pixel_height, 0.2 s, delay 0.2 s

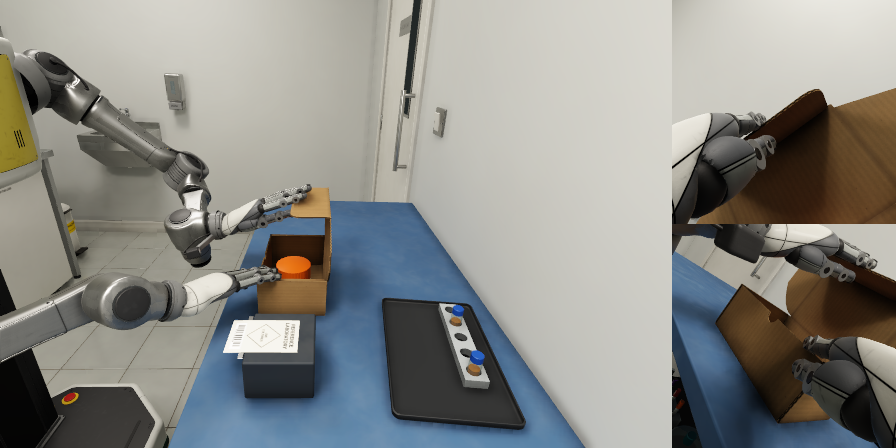R -185 455 570, 30 90 31, 61 -43 67, 39, tips 30 105 101, 29 155 105, 5 166 110, -19 157 104. L -91 342 710, 87 49 4, -49 87 -3, 39, tips 30 -105 101, 29 -154 107, 4 -166 110, -19 -152 110. Base. Camera 480, 2 40 92, 100 -4 0

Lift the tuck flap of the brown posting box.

R233317019498500503497t500500500i501498501m500500500r501492509 L288232143501500503498t500500500i500502502m500499499r500496496 B500500500
